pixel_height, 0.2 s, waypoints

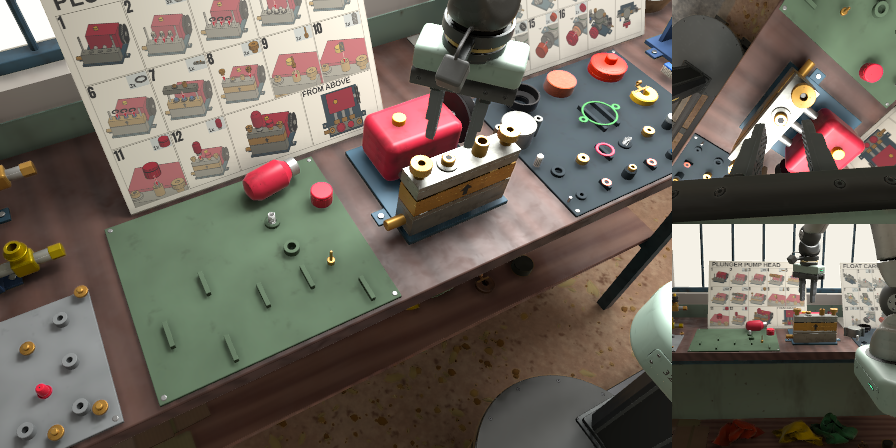R 144 455 476, 0 100 0, -94 0 33, 35. Camera 621, 1 80 60, 100 -1 0

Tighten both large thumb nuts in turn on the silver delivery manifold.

R470122166500432500500
